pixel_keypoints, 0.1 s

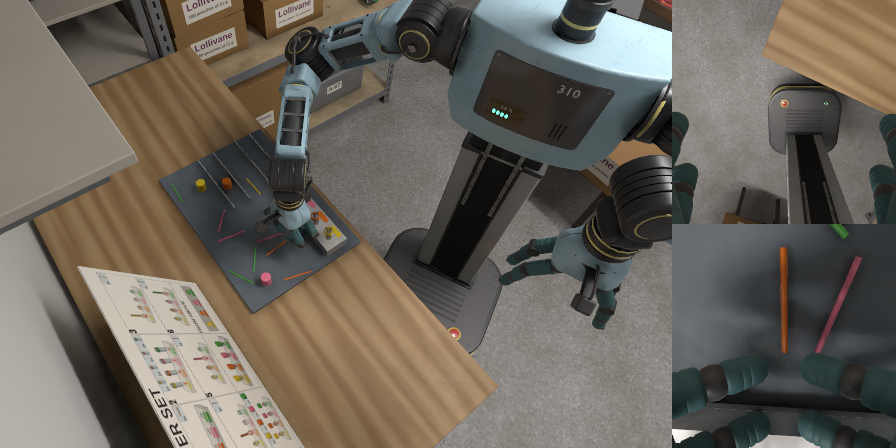R -103 21 1089, -5 53 85, -68 -64 36, 15, tips 19 -15 109, 19 16 109, -19 16 109, -19 -16 109. L 309 91 658, -4 53 85, -88 -42 22, 112, tips 19 66 131, 19 -66 131, -19 -66 131, -19 66 131. Base. Camera 965, 4 -53 -85

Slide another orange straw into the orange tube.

R453471506460522505450507506i500500500m500500499r500500499 L761534500 B500500500
